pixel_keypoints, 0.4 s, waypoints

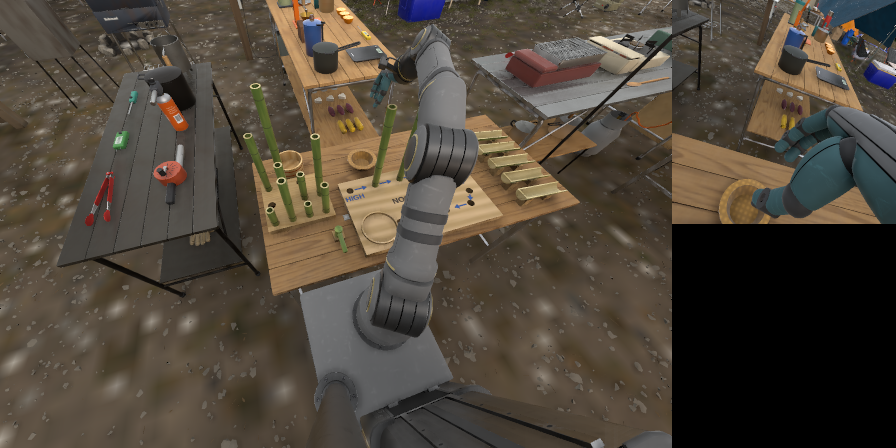R 118 -381 683, -38 48 79, -1 -86 52, 40, tips 13 13 104, 18 66 105, 3 66 105. Base. Head -17 59. Camera 731, 0 -52 -86

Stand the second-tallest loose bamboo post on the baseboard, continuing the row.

R507266437494343433488325434t500500500i500500500m500499500 B500500500 E501500
